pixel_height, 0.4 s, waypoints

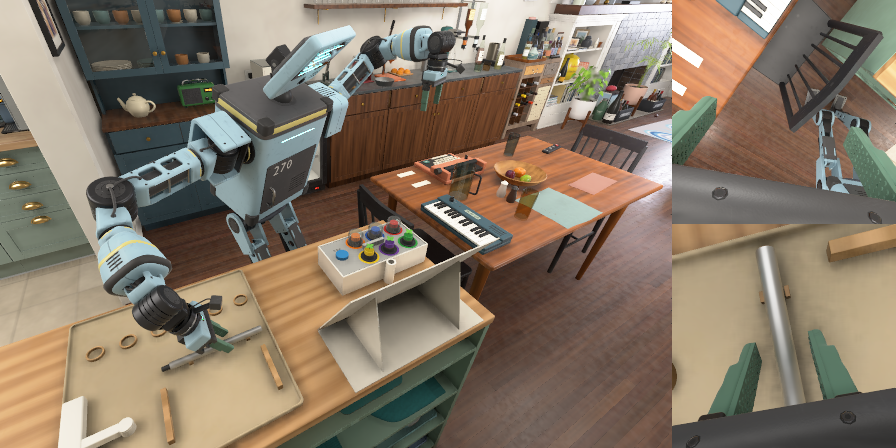R -267 728 512, 44 86 25, 49 0 -87, 42. L 365 368 1306, 0 100 0, -59 0 -81, 110. Base. Camera 756, 1 58 81, 100 -1 0

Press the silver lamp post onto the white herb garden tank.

R224340023500501500460 L429103389500500500500 B500500500
